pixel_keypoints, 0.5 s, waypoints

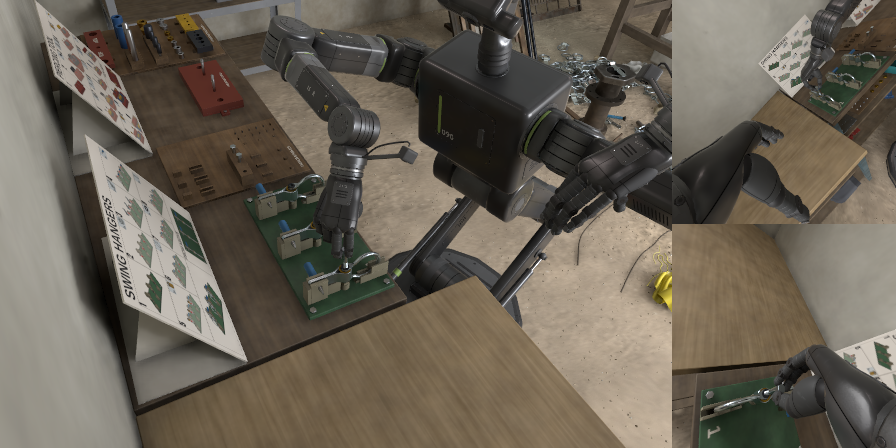R 18 43 1007, -2 70 71, -23 69 -69, 5, tips 16 37 124, 24 57 125, 6 56 125, -10 43 56, -22 42 51. L 370 -20 806, -2 70 71, 98 -14 16, 96, tips 15 12 123, 21 -106 124, 4 -106 125, -13 -107 122, -28 -104 102. Base. Camera 861, 2 -71 -71

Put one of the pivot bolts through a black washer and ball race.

R511464505509529502507540506t501508497i500496499m500496498r500500500l501500501 L776382500 B500500500
